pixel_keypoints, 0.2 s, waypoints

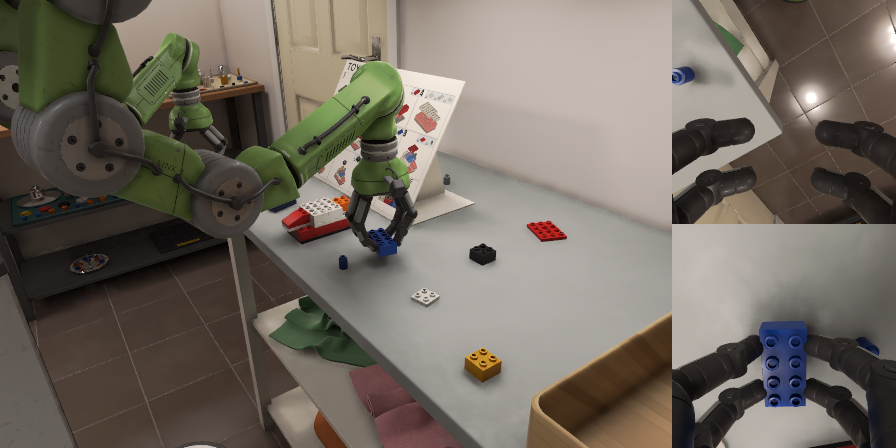R 80 22 906, 7 89 45, -95 19 -23, 25, tips 19 -20 146, 18 21 146, -18 21 146, -18 -20 146. L -322 -137 1224, 7 90 44, -100 4 7, 37, tips 18 26 130, 18 -26 131, -18 -26 130, -18 26 131. Base. Camera 469, -7 -90 -44

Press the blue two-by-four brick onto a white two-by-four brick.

R542410493552504491536509495t500523490i500467484m500467484r500533484 L354338500353413500374411500i500501499m500500500r500500499 B500500500
